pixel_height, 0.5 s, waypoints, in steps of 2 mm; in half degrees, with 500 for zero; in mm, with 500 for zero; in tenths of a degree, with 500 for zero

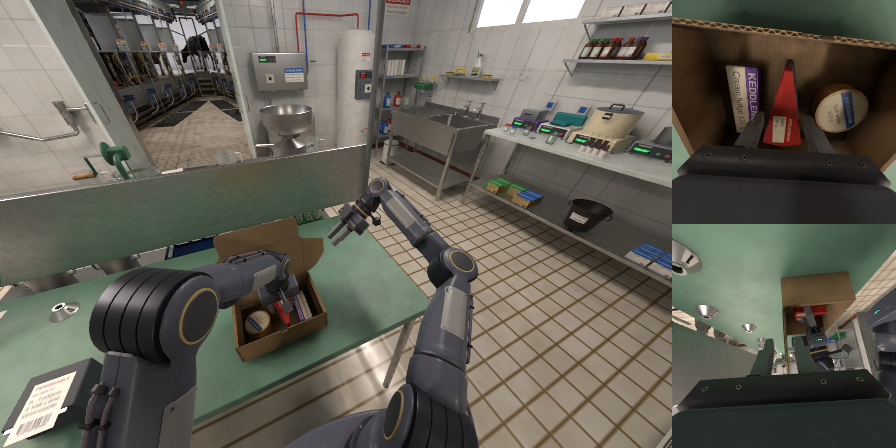R -10 499 572, -70 65 -31, 41 0 -91, 27. L -174 647 416, -6 99 12, -91 0 -42, 55. Base. Camera 1544, 0 61 79, 100 0 0

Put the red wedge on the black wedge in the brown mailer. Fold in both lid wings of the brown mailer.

R332238522 L268291490508516497496 B500500500
